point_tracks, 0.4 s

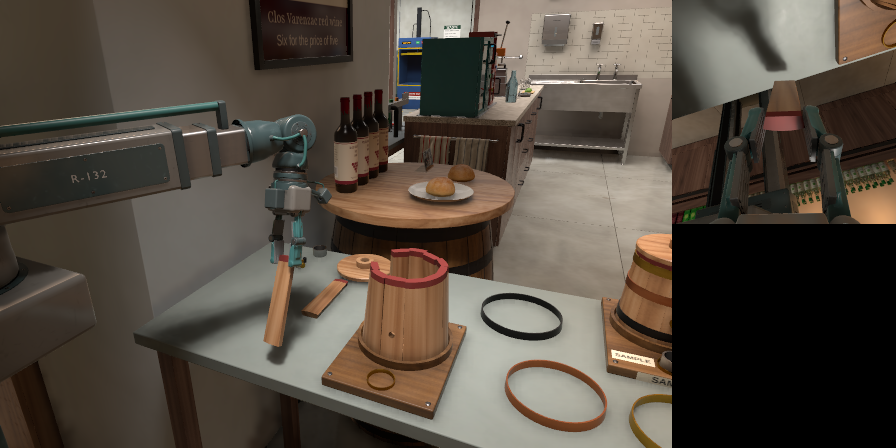R -94 62 868, -6 100 5, 76 8 -64, 35. Base. Camera 557, -2 -93 -36
0: (288.4, 192.3, 0.861)
1: (275.1, 254.4, 0.885)
2: (295.5, 258.0, 0.850)
base: (0.000, 0.000, 0.000)

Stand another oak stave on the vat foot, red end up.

0: (306.6, 175.7, 0.862)
1: (314.4, 237.7, 0.895)
2: (315.4, 240.4, 0.850)
